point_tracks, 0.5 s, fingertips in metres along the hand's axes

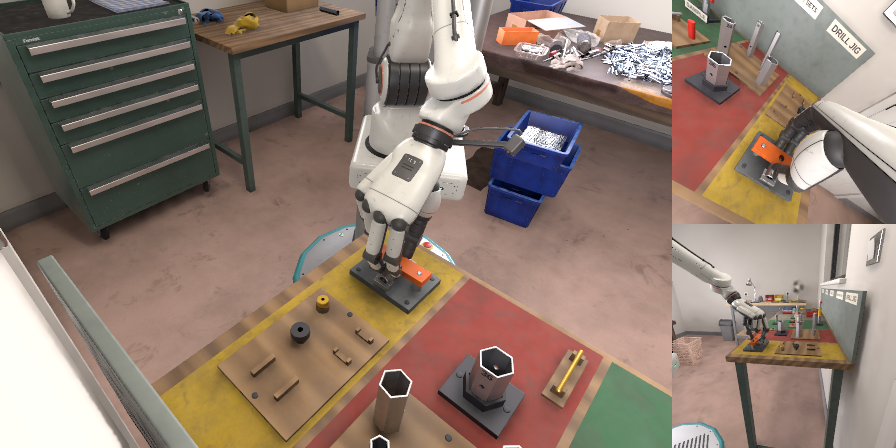R 107 57 718, -1 77 64, -68 47 -57, 26, tips 21 43 176, 33 91 178, 9 90 178, -15 61 79, -31 60 72. Base. Camera 556, 2 -77 -64
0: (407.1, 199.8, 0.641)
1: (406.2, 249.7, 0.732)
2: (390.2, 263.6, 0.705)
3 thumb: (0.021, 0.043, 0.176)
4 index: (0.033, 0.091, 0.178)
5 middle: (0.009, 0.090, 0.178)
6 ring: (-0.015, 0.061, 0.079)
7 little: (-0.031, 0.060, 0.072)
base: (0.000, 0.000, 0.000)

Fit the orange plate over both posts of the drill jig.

0: (407.8, 194.7, 0.635)
1: (408.5, 244.3, 0.728)
2: (388.9, 261.2, 0.696)
3 thumb: (0.021, 0.037, 0.176)
4 index: (0.033, 0.096, 0.178)
5 middle: (0.009, 0.097, 0.178)
6 ring: (-0.015, 0.058, 0.083)
7 little: (-0.030, 0.057, 0.075)
